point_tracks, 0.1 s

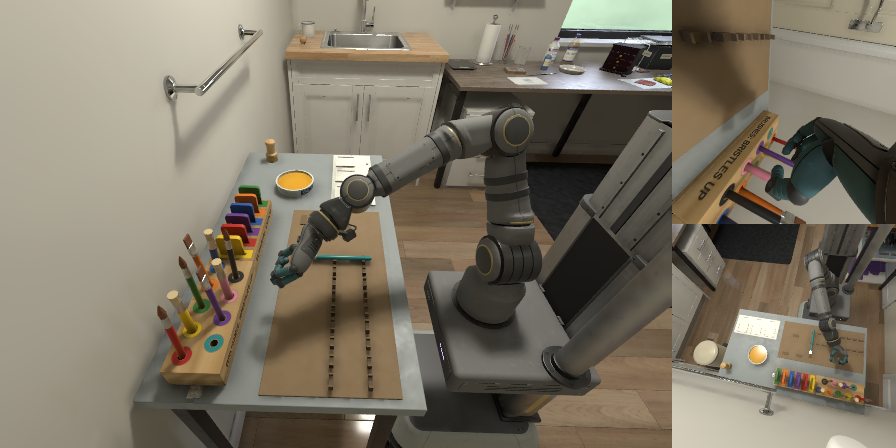R -120 89 597, -82 35 44, -11 66 -74, 9, tips 14 24 91, 14 55 92, 5 36 62. Base. Camera 577, 1 -75 -66
0: (322.8, 249.8, 0.544)
1: (274.3, 263.6, 0.608)
2: (270.3, 275.4, 0.586)
3: (0.014, 0.024, 0.091)
4: (0.014, 0.055, 0.092)
5: (0.005, 0.036, 0.062)
base: (0.000, 0.000, 0.000)

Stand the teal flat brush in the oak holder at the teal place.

0: (327.8, 233.7, 0.557)
1: (287.4, 255.8, 0.631)
2: (284.3, 267.0, 0.609)
4: (0.014, 0.054, 0.092)
5: (0.005, 0.036, 0.061)
